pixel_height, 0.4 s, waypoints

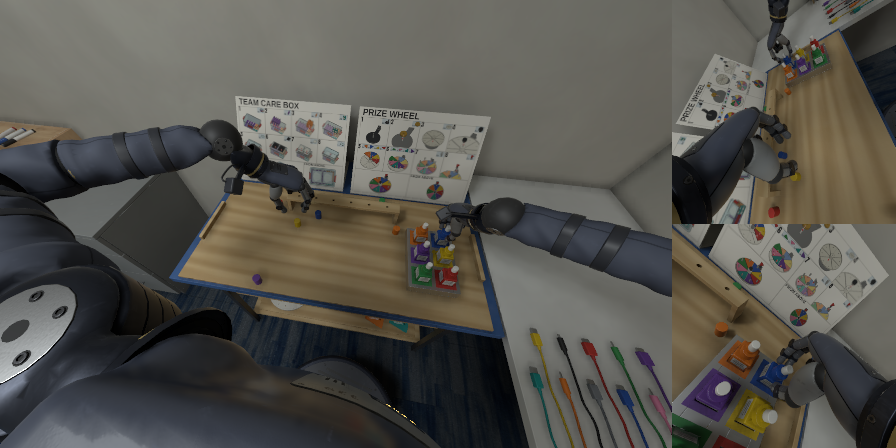R 321 530 377, 1 100 -1, 11 1 99, 29, tips 15 25 124, 24 69 125, 6 69 125, -10 40 66, -21 39 59. L -109 433 385, 0 100 0, -98 0 -21, 34, tips 14 -22 125, 24 -72 126, 6 -72 125, -10 -40 66, -22 -39 60. Base. Head 23 53. Camera 625, 0 79 61, 100 0 0

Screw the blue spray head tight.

R446230096500441501500t500500500i500499500m500500500r500500500l499501500 L293206191500500500501t500499500m500501500r500500500l501500500 B500500500
